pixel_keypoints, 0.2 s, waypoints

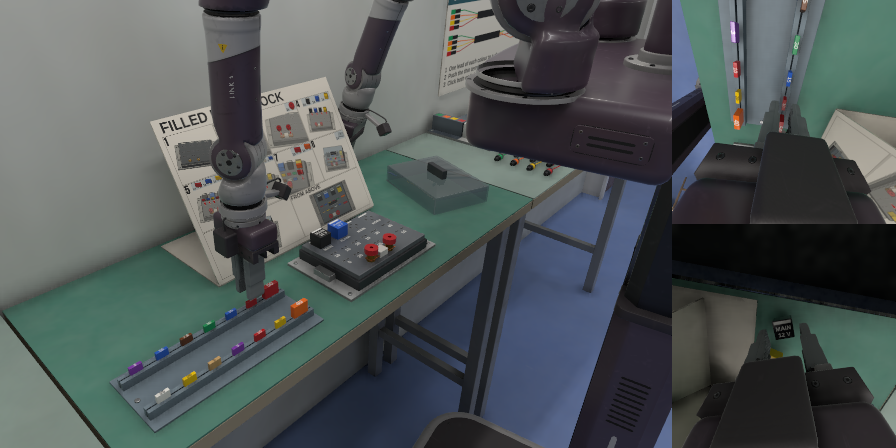R 9 -149 1292, -22 79 56, 40 -46 80, 44. L -135 97 834, -1 87 49, -72 -35 60, 16. Base. Camera 554, 1 -87 -49

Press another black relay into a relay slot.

R514349505497423505508408504 L408491501406584500421598500 B500500500
